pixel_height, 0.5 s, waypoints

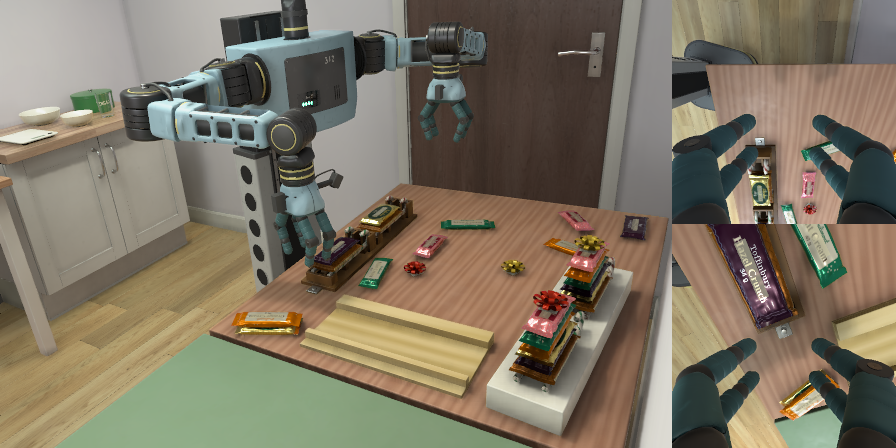R -91 454 905, 1 100 1, 61 0 -80, 51, tips 19 -34 131, 19 34 131, -19 34 131, -19 -33 131. L 233 375 1308, 0 100 -1, 84 0 -54, 53, tips 18 34 131, 19 -35 131, -19 -35 131, -19 34 131. Base. Camera 544, -3 41 91, 100 8 0

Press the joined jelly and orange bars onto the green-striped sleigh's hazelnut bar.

R265298057499581501499t500499500i500500500m500500500r500500500 L445133170501499500501t500500500i500500500m500499500r500501500 B500500500
